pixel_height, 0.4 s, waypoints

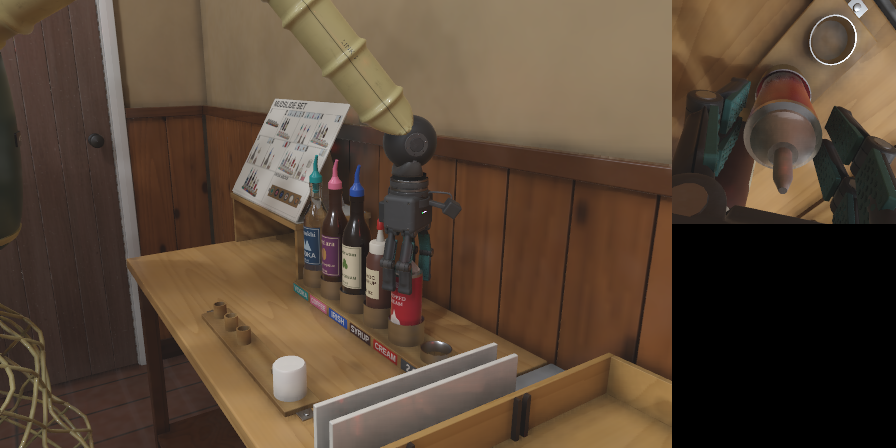R 119 337 889, 0 100 0, -54 0 -84, 64. Camera 481, 0 26 96, 100 1 0

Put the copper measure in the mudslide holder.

R409228226500487498490
